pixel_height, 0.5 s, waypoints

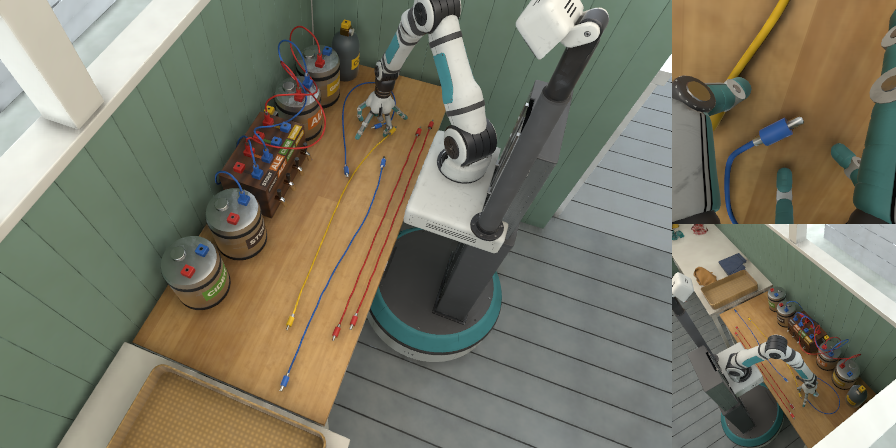R 152 1378 1278, -8 100 -4, -53 -1 85, 100, tips 0 -60 147, 113 -37 129, 35 48 147, -31 43 146, -112 -36 130. Base. Camera 1395, 0 86 51, 100 0 0

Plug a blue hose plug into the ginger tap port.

R378124014498518500502t500499500i500500500m499500500r497501501l498499498 B500500500
